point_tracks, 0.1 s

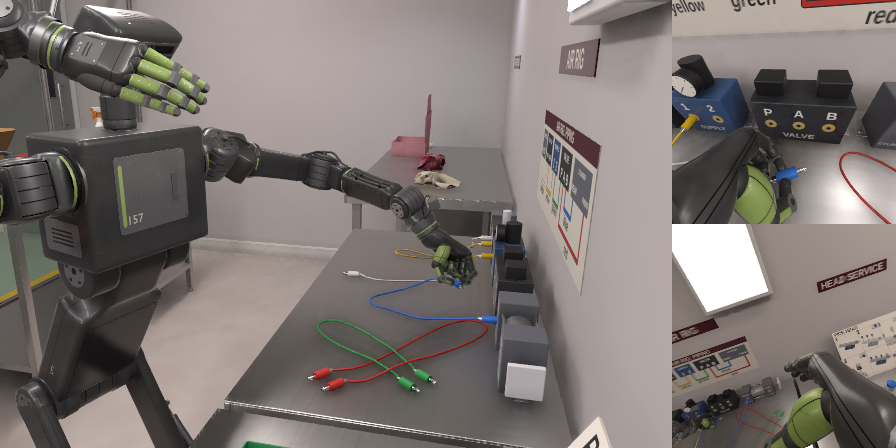R -222 -182 764, 61 38 70, 73 9 -68, 96, tips 15 -12 123, 21 106 124, 4 106 125, -13 107 122, -28 104 102. L 270 144 1238, 0 97 -24, -97 -6 -25, 1, tips 18 -34 106, 19 -57 108, 7 -45 62, -10 -42 55, -22 -42 51. Base. Camera 520, 0 -96 -28
0: (96.2, 38.8, 0.680)
1: (153.8, 94.7, 0.804)
2: (198.2, 88.8, 0.725)
3: (0.015, -0.012, 0.123)
4: (0.021, 0.106, 0.124)
5: (0.004, 0.106, 0.125)
6: (-0.013, 0.107, 0.122)
7: (-0.028, 0.104, 0.102)
10: (452.4, 234.7, 1.267)
11: (450.9, 286.7, 1.236)
12: (459.6, 287.0, 1.241)
13: (0.018, -0.034, 0.106)
14: (0.019, -0.057, 0.108)
15: (0.007, -0.045, 0.062)
16: (-0.010, -0.042, 0.055)
17: (-0.022, -0.042, 0.051)
base: (0.000, 0.000, 0.000)

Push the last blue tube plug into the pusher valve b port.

0: (96.6, 38.9, 0.680)
1: (154.1, 94.9, 0.803)
2: (198.6, 88.9, 0.725)
10: (448.9, 230.4, 1.257)
11: (450.2, 282.5, 1.222)
12: (457.5, 282.8, 1.231)
13: (0.020, -0.050, 0.096)
14: (0.022, -0.041, 0.097)
15: (0.007, -0.044, 0.063)
16: (-0.011, -0.043, 0.055)
17: (-0.022, -0.042, 0.050)
